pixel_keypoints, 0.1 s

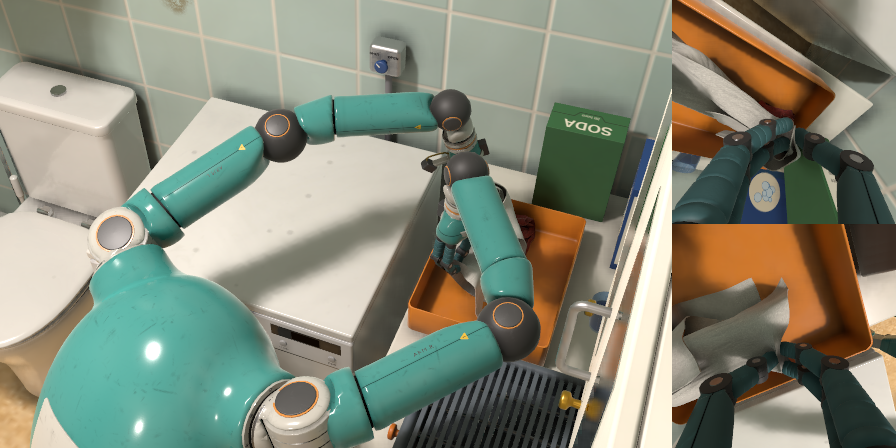R 218 72 1622, 0 67 74, -73 51 -46, 0, tips 0 -14 144, 12 2 145, -12 3 144. L 276 -65 1688, 33 57 75, -9 -78 62, 0, tips 0 17 143, 12 1 146, -12 0 145. Base. Camera 2181, -3 -69 -72

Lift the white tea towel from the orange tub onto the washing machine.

R617476476616541477607549477t500527485i500479488m500481490 L625375488637427489640442487t500475487i500521487m500519489 B500500500
